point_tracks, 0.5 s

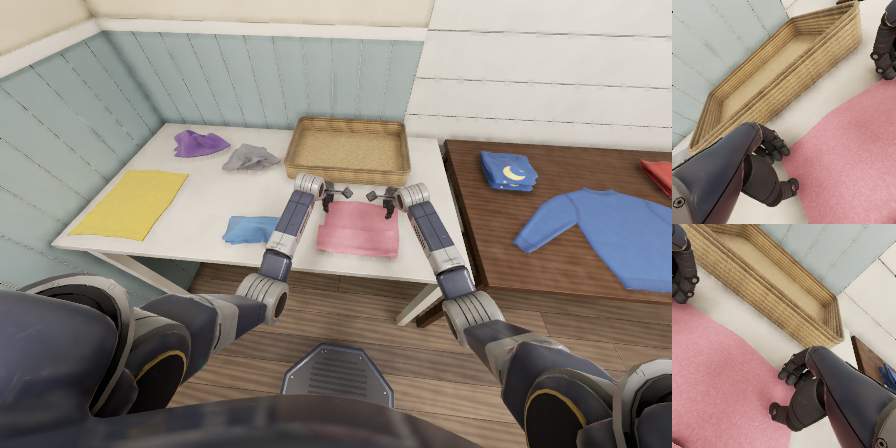R 187 -49 819, -3 56 83, 7 -83 56, 34, tips 15 22 124, 21 72 125, 4 71 125, -13 72 122, -28 74 110. L -29 -73 836, 4 57 82, -19 81 -55, 34, tips 15 -22 124, 21 -71 125, 4 -72 125, -12 -72 122, -28 -74 109. Base. Head 8 55. Camera 662, 0 -57 -82
0: (394.3, 187.1, 0.719)
1: (386.5, 215.7, 0.803)
2: (385.7, 203.9, 0.834)
3: (0.015, 0.022, 0.124)
4: (0.021, 0.072, 0.125)
5: (0.004, 0.071, 0.125)
6: (-0.013, 0.072, 0.122)
7: (-0.028, 0.074, 0.110)
10: (324.9, 180.1, 0.737)
11: (325.7, 209.0, 0.821)
12: (328.7, 198.0, 0.851)
13: (0.015, -0.022, 0.124)
14: (0.021, -0.071, 0.125)
15: (0.004, -0.072, 0.125)
16: (-0.012, -0.072, 0.122)
17: (-0.028, -0.074, 0.109)
base: (0.000, 0.000, 0.000)
head: (0.139, 0.958)

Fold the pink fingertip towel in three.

0: (393.9, 188.6, 0.724)
1: (386.2, 217.0, 0.808)
2: (385.4, 205.0, 0.839)
10: (324.6, 181.8, 0.742)
11: (325.6, 210.3, 0.827)
12: (328.7, 199.2, 0.856)
13: (0.015, -0.023, 0.124)
16: (-0.012, -0.071, 0.122)
head: (0.139, 0.957)
